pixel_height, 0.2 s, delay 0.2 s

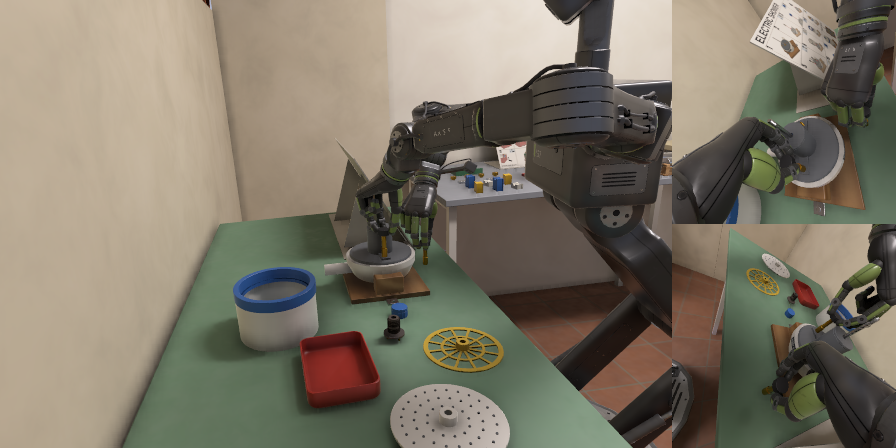R 189 396 1038, 0 100 0, -48 0 -88, 26, tips 15 26 124, 24 67 125, 6 67 125, -10 40 66, -22 39 59. L 81 311 914, -1 100 1, 56 1 -83, 15, tips 22 -32 124, 24 -61 125, 6 -63 125, -10 -43 56, -22 -42 51. Base. Camera 457, -2 31 95, 100 7 0

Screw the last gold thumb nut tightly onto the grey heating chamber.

R424240061500500500491t500504500i500494500m500494500r500500500l500500499 L375216176497492503519t495510500i500489500m501491500r500502506l501502505
